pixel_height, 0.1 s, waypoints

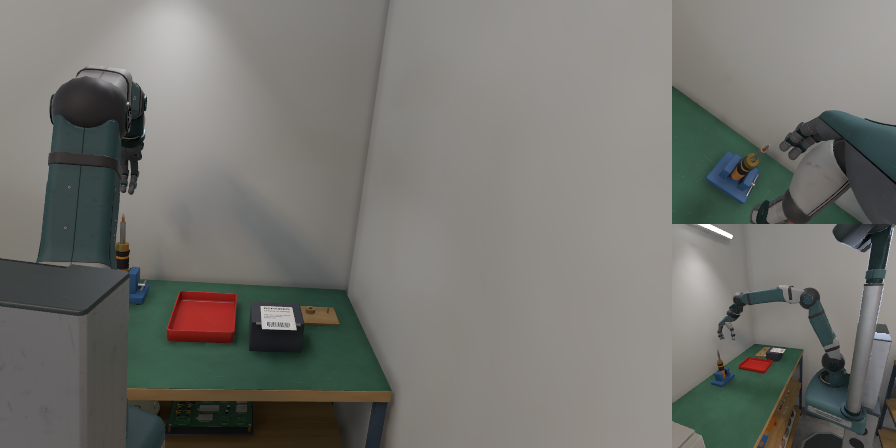R -465 288 1148, -8 99 -7, -13 6 99, 70, tips 15 4 124, 21 90 126, 4 89 125. Base. Camera 594, 3 26 97, 99 -13 0

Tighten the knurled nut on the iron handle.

R120189309500500500499t499499500i500500500m500500500 B500500500
